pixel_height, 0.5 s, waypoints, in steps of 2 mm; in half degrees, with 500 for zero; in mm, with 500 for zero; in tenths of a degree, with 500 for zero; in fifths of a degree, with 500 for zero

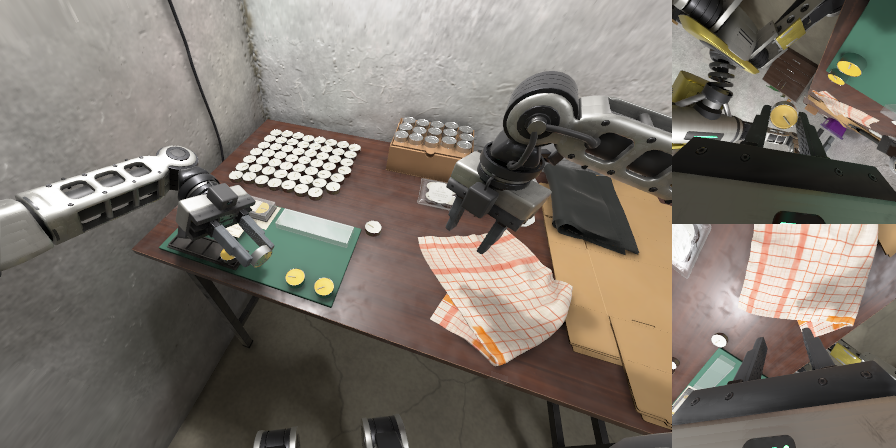R 217 348 283, 0 100 0, 61 0 -80, 50. L -127 355 253, 71 29 -64, 54 37 76, 36. Base. Head -6 49. Camera 1237, 0 75 66, 100 0 0

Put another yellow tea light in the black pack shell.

R468233445 L230243425545500550496 B500500500
